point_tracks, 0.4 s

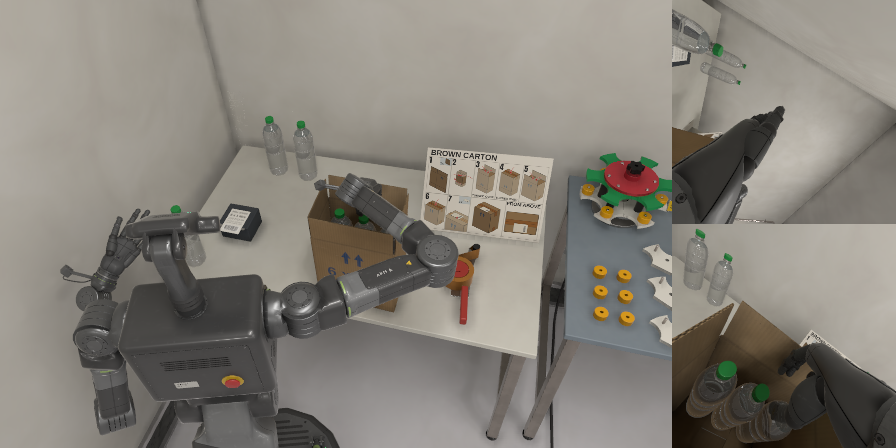R 83 -56 1628, 11 60 80, 31 -78 54, 44, tips 15 18 124, 23 74 125, 6 81 125, -10 41 65, -22 39 59. L -565 3 1442, 41 -72 -56, -24 51 -83, 28, tips 56 -104 74, 26 -140 101, 4 -154 102, -18 -145 97, -40 -123 85. Base. Camera 2228, -7 -68 -73
0: (359.4, 177.9, 1.532)
1: (359.3, 212.6, 1.610)
2: (365.4, 196.3, 1.645)
3: (0.015, 0.018, 0.124)
4: (0.023, 0.074, 0.125)
5: (0.006, 0.081, 0.125)
6: (-0.010, 0.041, 0.065)
7: (-0.022, 0.039, 0.059)
10: (115.3, 255.0, 1.509)
11: (118.2, 228.8, 1.422)
12: (128.4, 219.5, 1.462)
13: (0.056, -0.104, 0.074)
14: (0.026, -0.140, 0.101)
15: (0.004, -0.154, 0.102)
16: (-0.018, -0.145, 0.097)
17: (-0.040, -0.123, 0.085)
base: (0.000, 0.000, 0.000)

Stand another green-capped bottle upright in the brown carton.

0: (357.8, 153.1, 1.463)
1: (357.4, 191.7, 1.536)
2: (362.7, 176.2, 1.574)
4: (0.024, 0.075, 0.125)
5: (0.007, 0.076, 0.125)
6: (-0.010, 0.040, 0.066)
7: (-0.021, 0.039, 0.060)
10: (115.5, 254.8, 1.510)
11: (118.4, 228.6, 1.422)
12: (128.6, 219.3, 1.462)
13: (0.055, -0.104, 0.074)
14: (0.027, -0.143, 0.097)
